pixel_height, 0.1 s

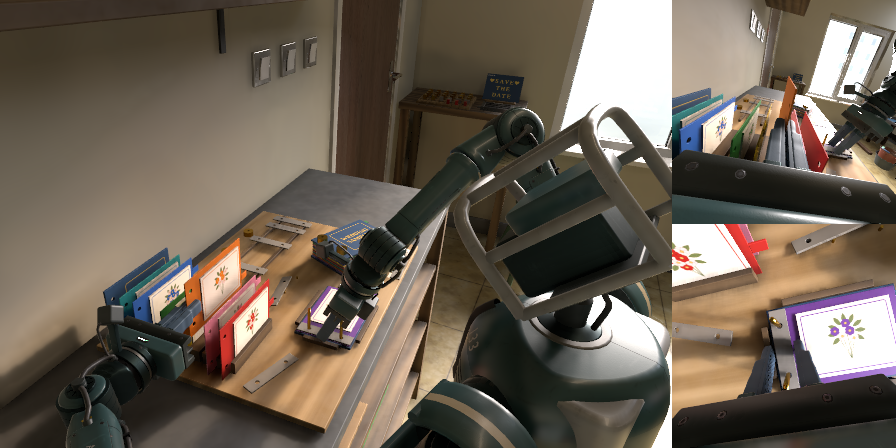R 8 590 709, -39 91 15, 35 0 94, 26. L -209 489 626, 36 -3 93, 93 1 -36, 1. Base. Camera 625, 2 47 88, 100 -4 0

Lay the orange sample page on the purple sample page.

R327328033500500500510 L190283181498500496499 B500500500
